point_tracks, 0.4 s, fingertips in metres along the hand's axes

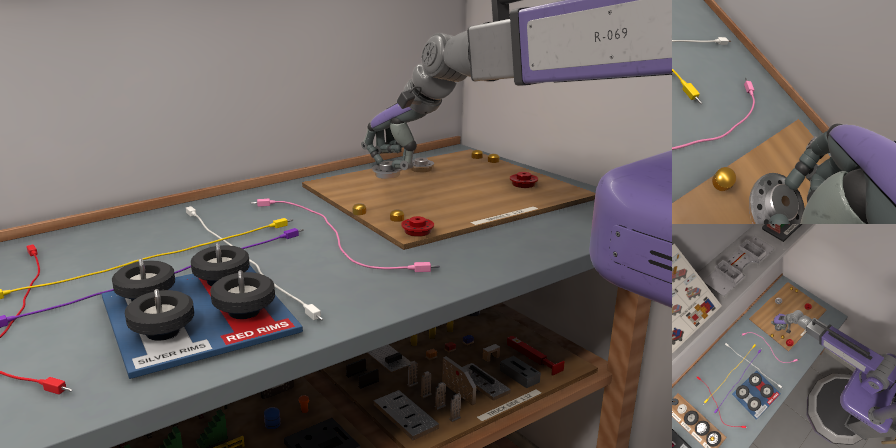R 93 -98 1203, 3 93 38, -71 -24 66, 8, tips 17 28 104, 18 67 105, 7 34 79, -8 29 72, -17 31 64. Base. Camera 447, -3 -93 -37
0: (387.2, 100.5, 1.158)
1: (393.5, 169.1, 1.194)
2: (381.6, 166.2, 1.212)
3 thumb: (0.017, 0.028, 0.104)
4 index: (0.018, 0.067, 0.105)
5 middle: (0.007, 0.034, 0.079)
6 ring: (-0.008, 0.029, 0.072)
7 little: (-0.017, 0.031, 0.064)
base: (0.000, 0.000, 0.000)

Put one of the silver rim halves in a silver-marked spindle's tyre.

0: (351.4, 110.3, 1.082)
1: (359.1, 183.1, 1.118)
2: (347.6, 180.5, 1.133)
3 thumb: (0.017, 0.030, 0.103)
4 index: (0.018, 0.064, 0.104)
5 middle: (0.006, 0.034, 0.080)
6 ring: (-0.008, 0.029, 0.071)
7 little: (-0.017, 0.031, 0.065)
